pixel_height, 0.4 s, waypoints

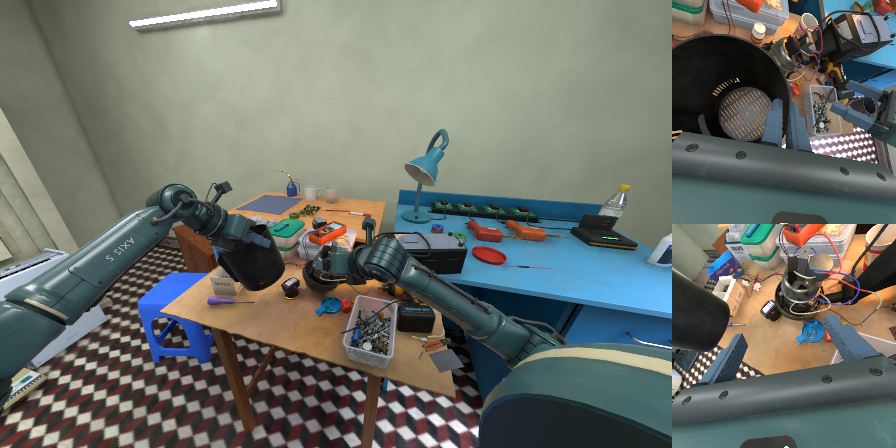R 5 338 478, -39 57 73, 92 21 33, 97. L -180 275 483, 52 68 52, 83 -24 -51, 6. Camera 576, 0 42 91, 100 0 0

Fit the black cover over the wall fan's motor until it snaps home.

R334260275519458528513 L247207407500504447498
